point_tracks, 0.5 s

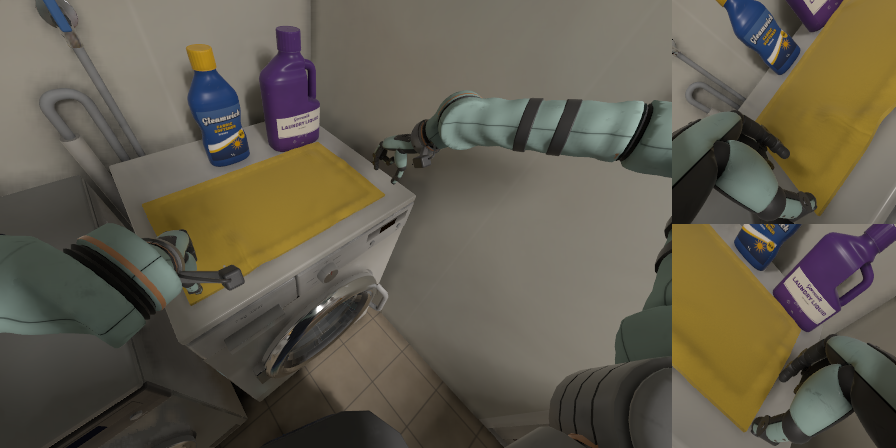R 114 -119 582, -12 61 78, -64 -65 41, 27, tips 13 12 105, 13 67 105, 5 37 62. L -216 73 383, -10 59 80, 42 75 -50, 27, tips 13 -12 104, 13 -66 105, 5 -37 62. Base. Head -20 38. Camera 1290, 7 -65 -76
0: (401.2, 123.9, 0.488)
1: (391.8, 177.5, 0.572)
2: (377.1, 165.8, 0.592)
3: (0.013, 0.012, 0.105)
4: (0.013, 0.067, 0.105)
5: (0.005, 0.037, 0.062)
10: (156.1, 224.7, 0.287)
11: (195.2, 284.5, 0.372)
12: (190.9, 258.4, 0.395)
13: (0.013, -0.012, 0.104)
14: (0.013, -0.066, 0.105)
15: (0.005, -0.037, 0.062)
base: (0.000, 0.000, 0.000)
head: (-0.352, 0.659)

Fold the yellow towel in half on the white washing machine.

0: (385.8, 147.8, 0.537)
1: (379.6, 194.0, 0.621)
2: (366.5, 182.8, 0.641)
5: (0.005, 0.037, 0.063)
10: (169.7, 245.3, 0.340)
11: (201.0, 294.4, 0.423)
12: (197.0, 270.7, 0.447)
